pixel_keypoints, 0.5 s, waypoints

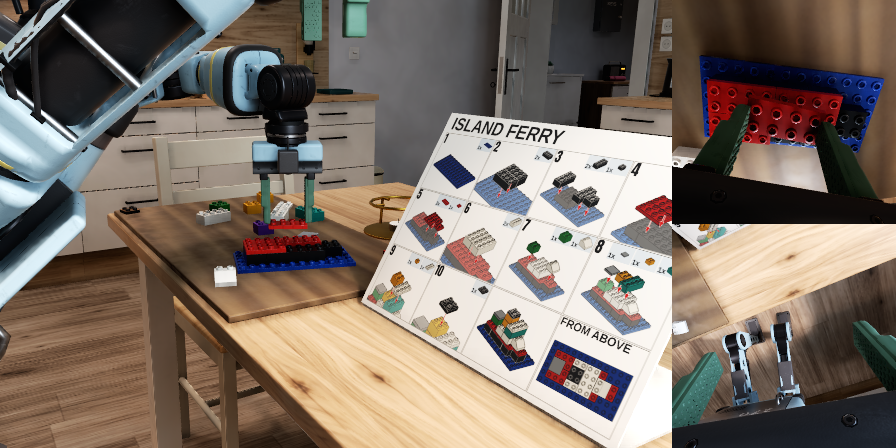R -5 -192 637, 0 97 25, 35 23 -91, 110. L -80 -15 1083, -1 97 25, 99 -2 12, 57. Base. Camera 341, 0 -97 -25

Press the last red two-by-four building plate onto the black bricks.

R495084500473209500519200501 L471394476491502478452505473 B500500500
